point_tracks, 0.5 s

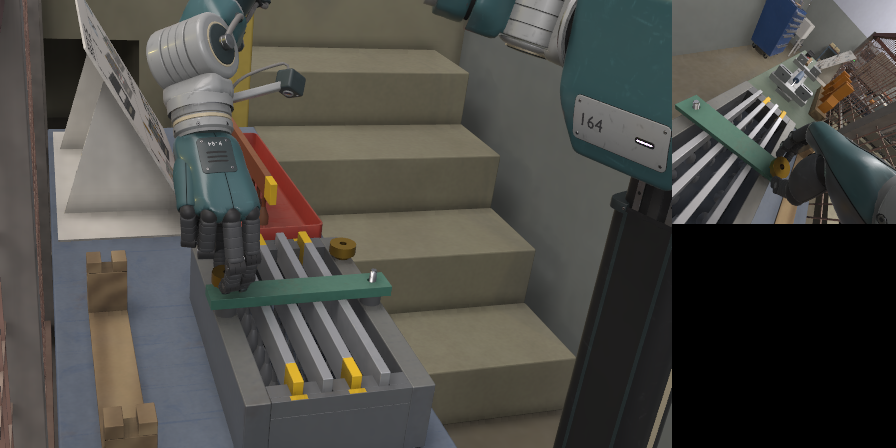R -109 47 868, -10 90 42, 39 42 -82, 26, tips 14 25 124, 24 66 125, 7 67 125, -10 42 56, -22 41 51. Base. Camera 549, 10 -90 -43
0: (232.8, 159.2, 0.817)
1: (221.0, 259.1, 0.887)
2: (233.8, 280.5, 0.849)
3: (0.014, 0.025, 0.124)
4: (0.024, 0.066, 0.125)
5: (0.007, 0.067, 0.125)
6: (-0.010, 0.042, 0.056)
7: (-0.022, 0.041, 0.051)
base: (0.000, 0.000, 0.000)

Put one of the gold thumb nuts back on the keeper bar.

0: (232.9, 158.7, 0.820)
1: (204.0, 261.1, 0.880)
2: (249.6, 276.3, 0.861)
3: (0.014, 0.022, 0.124)
4: (0.023, 0.071, 0.125)
5: (0.007, 0.071, 0.125)
6: (-0.010, 0.043, 0.056)
7: (-0.021, 0.041, 0.051)
